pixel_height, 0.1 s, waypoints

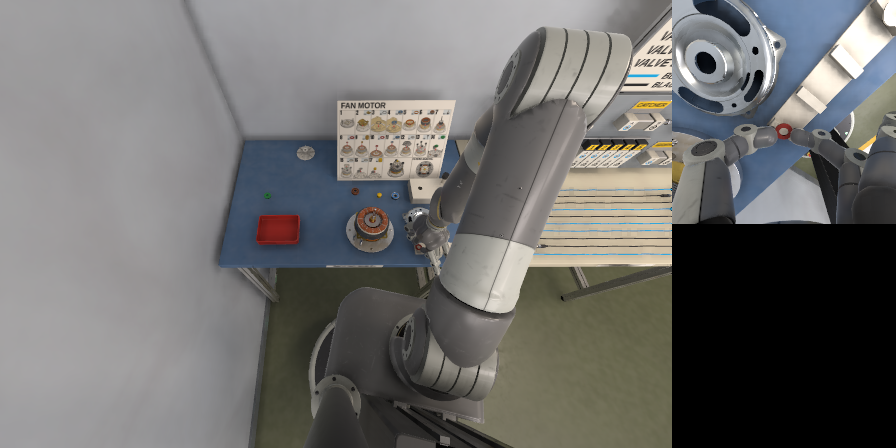R 295 855 364, 0 100 0, 59 0 -81, 15, tips 0 -20 158, 30 125 157, 0 18 161, -30 124 157. Base. Camera 873, 0 88 47, 100 0 0

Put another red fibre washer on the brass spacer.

R418246018500499500488t500504498i500493506m500491496r500493506 B500500500
